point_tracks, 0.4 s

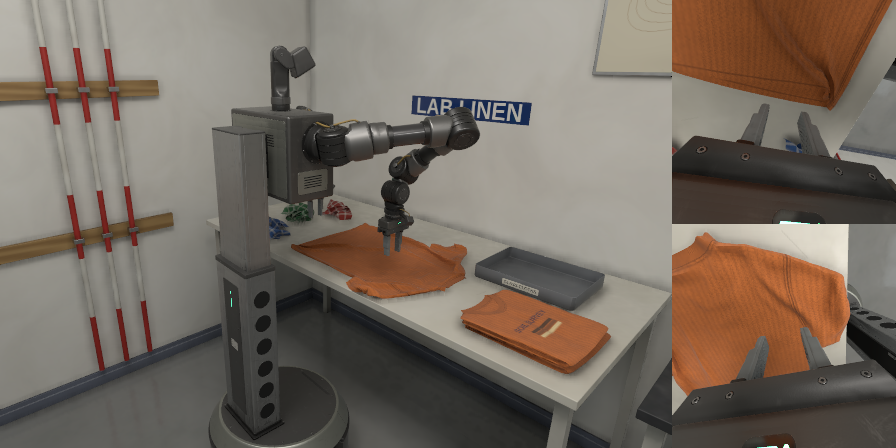R 196 91 1612, -1 95 33, -74 21 -63, 46. L -89 -44 1998, 0 95 32, -74 21 -64, 41. Base. Camera 736, 1 -95 -32
0: (393.0, 216.3, 1.573)
1: (397.4, 246.7, 1.633)
2: (384.9, 251.3, 1.591)
10: (314.2, 185.8, 1.959)
11: (309.0, 214.2, 1.979)
12: (319.9, 211.4, 2.018)
base: (0.000, 0.000, 0.000)

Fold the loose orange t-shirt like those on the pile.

0: (393.0, 216.5, 1.571)
1: (397.4, 247.0, 1.631)
2: (384.9, 251.6, 1.589)
10: (314.5, 185.7, 1.958)
11: (309.3, 214.1, 1.977)
12: (320.3, 211.3, 2.016)
base: (-0.003, 0.000, 0.043)
